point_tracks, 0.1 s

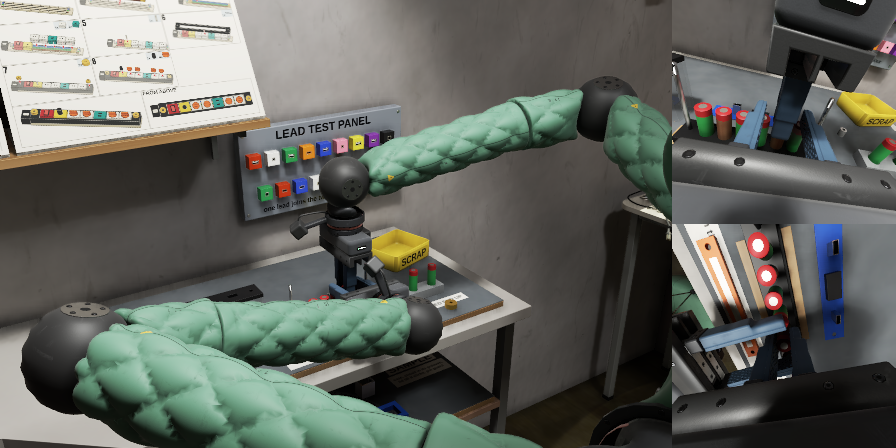R 18 121 1198, 2 92 38, -49 -33 81, 15. L 20 114 1190, -49 -21 85, 87 -21 45, 41. Camera 656, -3 -92 -39
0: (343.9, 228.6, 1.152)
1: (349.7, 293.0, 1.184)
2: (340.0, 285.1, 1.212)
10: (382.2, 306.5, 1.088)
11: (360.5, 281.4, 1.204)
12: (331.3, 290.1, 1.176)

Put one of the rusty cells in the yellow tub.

0: (343.3, 221.7, 1.146)
1: (348.4, 285.6, 1.181)
2: (340.9, 279.6, 1.204)
10: (382.1, 310.8, 1.091)
11: (360.6, 288.4, 1.208)
12: (331.5, 297.1, 1.181)
